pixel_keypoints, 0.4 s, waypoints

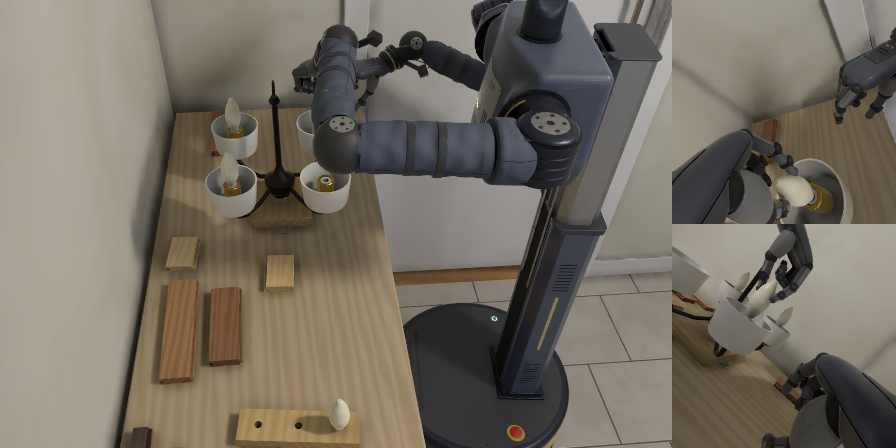R 29 -308 1668, -48 77 42, -77 -14 -63, 32, tips 15 14 124, 15 79 126, 6 44 74, -10 40 66, -21 39 60. L -38 -278 1484, 0 72 69, 55 58 -61, 5, tips 2 -33 123, 27 -61 126, 7 -45 70, -10 -42 62, -22 -41 56. Base. Camera 1894, 0 -72 -69

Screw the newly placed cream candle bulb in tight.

R534257500t500500500i500500500m500500500r500500500l500500500 L482245500485321499479311502t495503501i506499500m500500500r500500500l500500500 B500500500
